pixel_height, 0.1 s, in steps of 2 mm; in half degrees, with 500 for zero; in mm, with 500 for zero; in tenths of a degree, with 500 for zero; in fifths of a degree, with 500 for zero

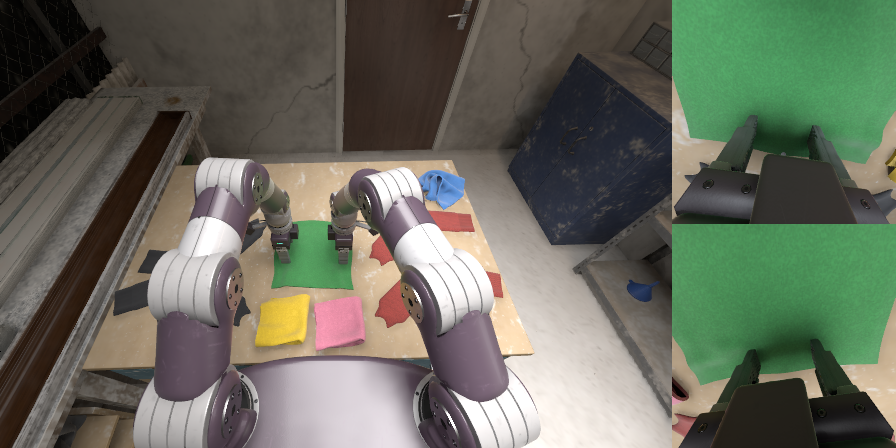R 23 765 492, 0 100 0, 0 0 100, 66. L -155 766 495, 1 100 0, 0 0 -100, 66. Base. Head 0 52. Camera 1602, 0 79 62, 100 0 0

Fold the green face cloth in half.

R342250417 L286250415500500500500 B500500500
